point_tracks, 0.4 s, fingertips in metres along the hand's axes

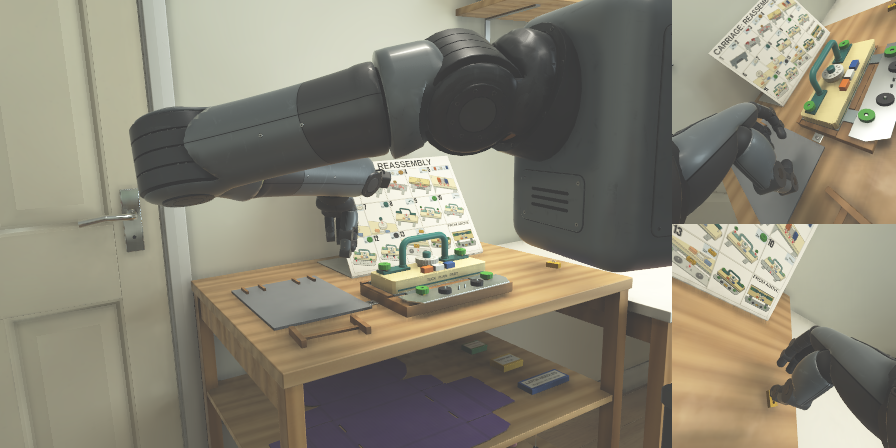R 498 20 1256, 5 98 18, -13 -18 98, 29, tips 17 24 124, 26 69 125, 6 69 124, -13 40 66. L 22 59 993, 5 98 19, -5 19 -98, 19, tips 17 -22 108, 26 -71 109, 6 -44 75, -13 -40 67. Base. Camera 356, -4 -98 -18
0: (541.8, 182.1, 1.234)
1: (545.9, 233.3, 1.233)
2: (535.5, 229.5, 1.280)
3 thumb: (0.017, 0.024, 0.124)
4 index: (0.026, 0.069, 0.125)
5 middle: (0.006, 0.069, 0.124)
6 ring: (-0.013, 0.040, 0.066)
10: (343.6, 191.5, 0.970)
11: (346.2, 256.2, 0.974)
12: (346.7, 251.2, 1.012)
13 thumb: (0.017, -0.022, 0.108)
14 index: (0.026, -0.071, 0.109)
15 middle: (0.006, -0.044, 0.075)
16 ring: (-0.013, -0.040, 0.067)
base: (0.000, 0.000, 0.000)

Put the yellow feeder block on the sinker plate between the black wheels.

0: (545.5, 186.8, 1.238)
1: (546.6, 238.1, 1.236)
2: (542.0, 233.9, 1.284)
3 thumb: (0.016, 0.024, 0.124)
4 index: (0.026, 0.070, 0.125)
10: (298.7, 189.7, 0.951)
11: (301.4, 255.8, 0.954)
12: (303.8, 250.6, 0.992)
13 thumb: (0.018, -0.022, 0.108)
14 index: (0.027, -0.071, 0.109)
